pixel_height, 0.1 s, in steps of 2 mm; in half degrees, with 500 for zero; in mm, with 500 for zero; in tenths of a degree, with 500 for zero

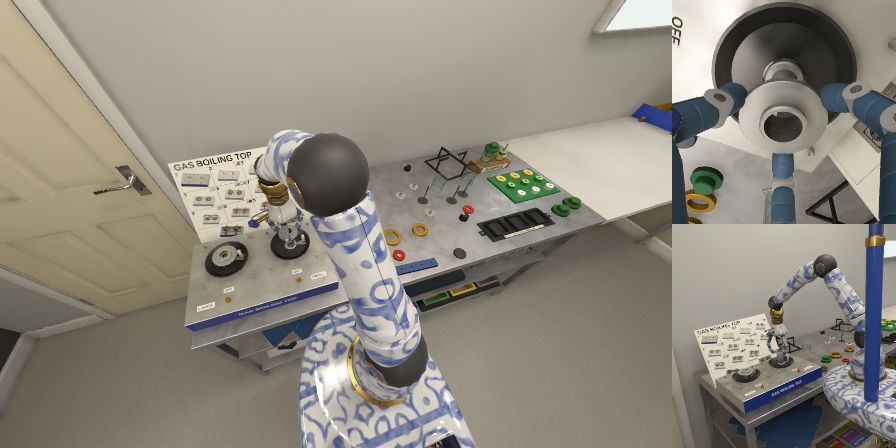R -159 585 450, 0 100 0, -22 0 97, 57, tips 0 -37 147, 31 18 146, -32 18 146. Base. Camera 1595, 0 77 64, 100 0 0

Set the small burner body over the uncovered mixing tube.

R287232502500500501485t500512497i487492496m513492496 B500500500
